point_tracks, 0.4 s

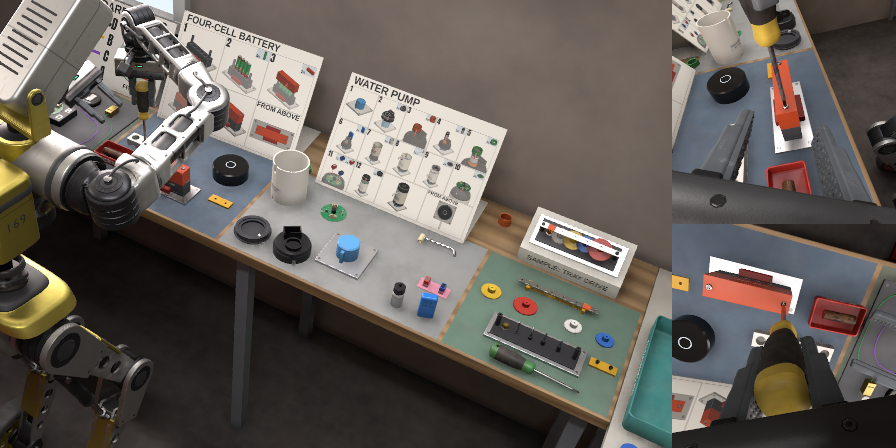R -457 -295 1967, -11 74 67, -99 -9 -6, 29. L -559 -280 2042, 74 67 1, -63 71 -32, 50. Base. Camera 1381, 11 -74 -67
0: (139.7, 54.4, 1.887)
1: (152.5, 99.6, 1.968)
2: (131.7, 97.5, 1.965)
10: (71.4, 76.8, 2.041)
11: (97.6, 119.0, 2.031)
12: (118.1, 100.0, 2.054)
base: (0.000, 0.000, 0.000)

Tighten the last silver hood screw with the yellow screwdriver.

0: (139.8, 56.1, 1.888)
1: (145.0, 102.1, 1.964)
2: (139.9, 98.2, 1.973)
10: (71.4, 76.9, 2.041)
11: (97.6, 119.0, 2.031)
12: (118.0, 100.1, 2.054)
